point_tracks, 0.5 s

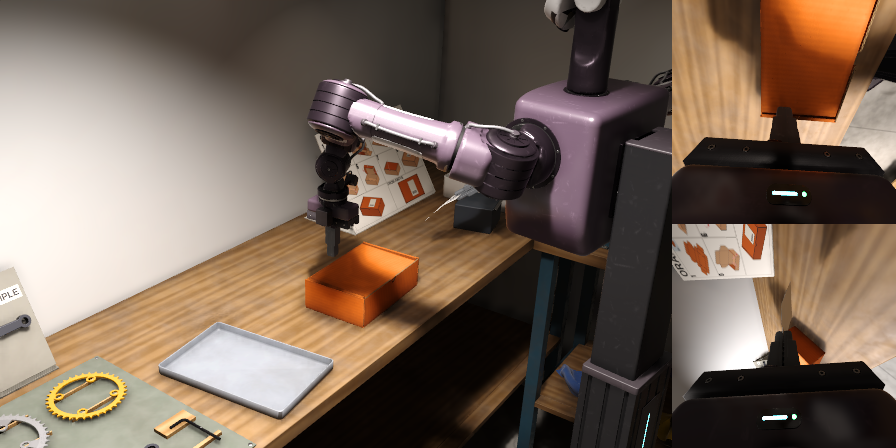R 323 -77 2025, -84 46 28, 50 86 8, 0. L -7 60 1776, -1 91 40, 82 23 -52, 0. Base. Camera 1770, 1 -91 -41
0: (500.9, 171.4, 1.992)
1: (457.4, 190.1, 2.025)
2: (461.2, 196.9, 2.026)
10: (332.0, 200.4, 1.727)
11: (335.3, 250.3, 1.771)
12: (328.1, 248.1, 1.781)
base: (0.000, 0.000, 0.000)

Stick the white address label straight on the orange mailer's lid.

0: (474.6, 184.2, 1.910)
1: (429.7, 202.9, 1.947)
2: (433.5, 209.9, 1.948)
10: (331.9, 200.4, 1.728)
11: (335.3, 250.3, 1.771)
12: (328.0, 248.1, 1.781)
